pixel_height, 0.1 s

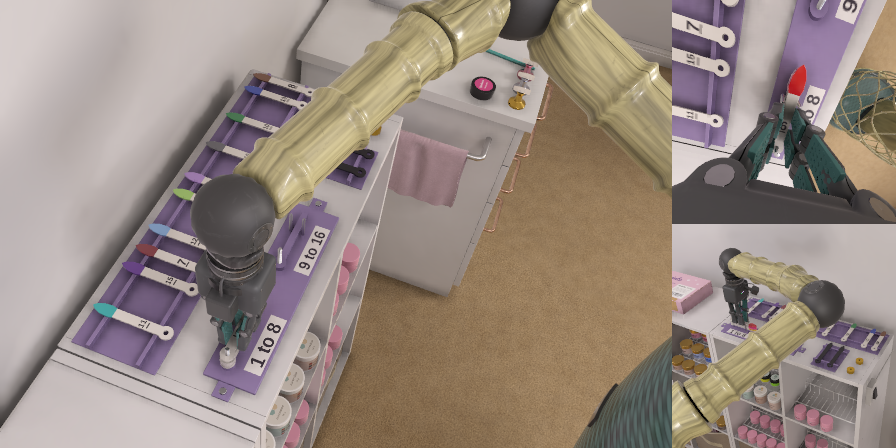R -55 814 446, 1 100 0, 94 -1 -35, 13. Camera 862, 7 79 60, 100 -9 0

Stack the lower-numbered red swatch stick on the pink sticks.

R239325044500500500487
